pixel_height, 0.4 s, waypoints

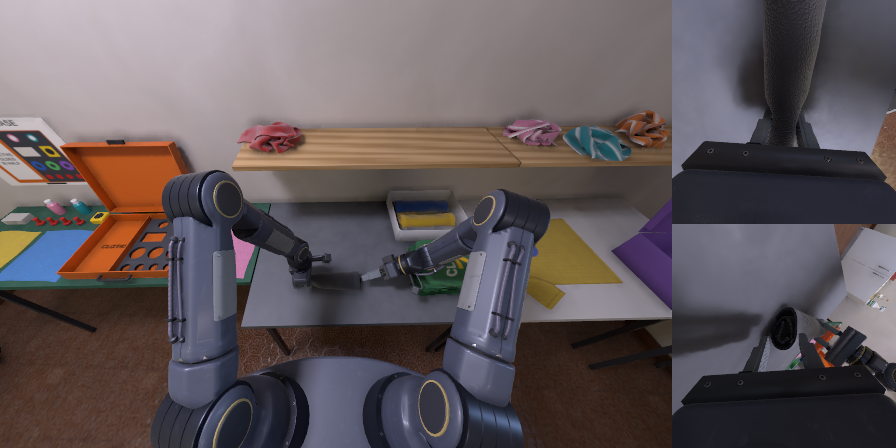R 115 725 400, -81 59 2, -48 -64 -60, 42. L -98 750 396, 11 99 7, -2 7 -100, 32. Base. Head 0 48. Camera 774, 0 74 67, 100 0 0

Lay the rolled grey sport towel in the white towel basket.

R371273062501500500501 L308279024500500500499 B500500500 E501500
